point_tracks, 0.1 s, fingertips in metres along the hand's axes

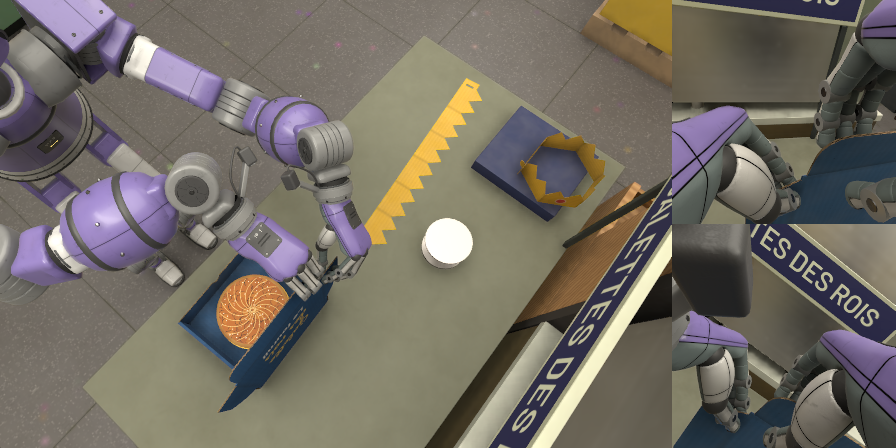R -54 75 721, 22 47 85, 76 46 -45, 27, tips 15 26 125, 21 68 126, 4 68 125, -12 69 122. L -16 87 783, -39 74 56, -80 -57 20, 0, tips 16 -38 124, 21 -50 125, 5 -50 125, -12 -49 122. Base. Camera 1018, 0 -32 -95
0: (276.2, 236.3, 0.619)
1: (290.4, 262.9, 0.732)
2: (312.0, 278.0, 0.711)
3 thumb: (0.015, 0.026, 0.125)
4 index: (0.021, 0.068, 0.126)
5 middle: (0.004, 0.068, 0.125)
6 ring: (-0.012, 0.069, 0.122)
10: (354.3, 222.0, 0.716)
11: (321.1, 270.0, 0.785)
12: (330.4, 276.9, 0.781)
13 thumb: (0.016, -0.038, 0.124)
14 index: (0.021, -0.050, 0.125)
15 middle: (0.005, -0.050, 0.125)
16 ring: (-0.012, -0.049, 0.122)
base: (0.000, 0.000, 0.000)

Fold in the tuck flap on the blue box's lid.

0: (257.6, 224.9, 0.646)
1: (282.7, 258.7, 0.752)
2: (301.5, 271.0, 0.726)
4 index: (0.021, 0.067, 0.125)
5 middle: (0.004, 0.067, 0.125)
6 ring: (-0.012, 0.068, 0.122)
10: (354.3, 223.4, 0.719)
11: (321.1, 270.9, 0.789)
12: (330.3, 277.8, 0.785)
13 thumb: (0.017, -0.057, 0.117)
14 index: (0.020, -0.041, 0.121)
15 middle: (0.005, -0.045, 0.123)
16 ring: (-0.012, -0.046, 0.120)
